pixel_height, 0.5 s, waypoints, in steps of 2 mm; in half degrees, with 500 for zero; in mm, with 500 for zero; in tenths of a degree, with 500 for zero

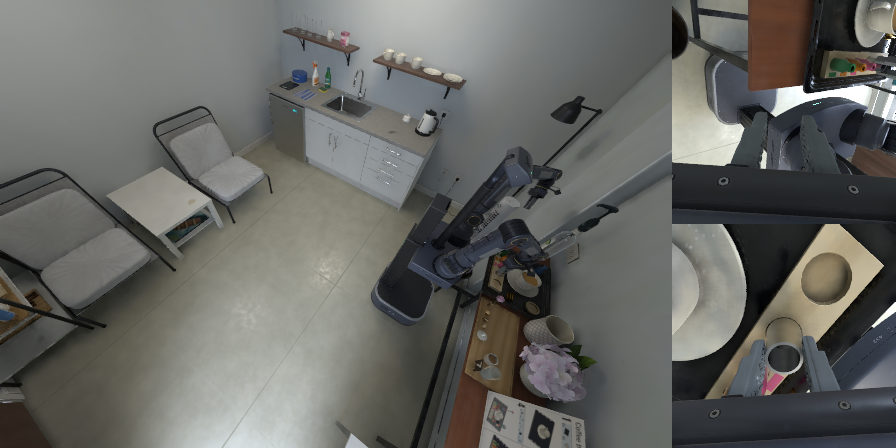R 1079 1104 570, 0 100 0, -99 0 -13, 33. L 1311 952 950, -32 82 -48, -44 -57 -69, 31. Base. Camera 2167, 7 79 61, 100 -9 0

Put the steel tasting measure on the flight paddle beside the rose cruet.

R501271526500500500490 L526206608 B500500500
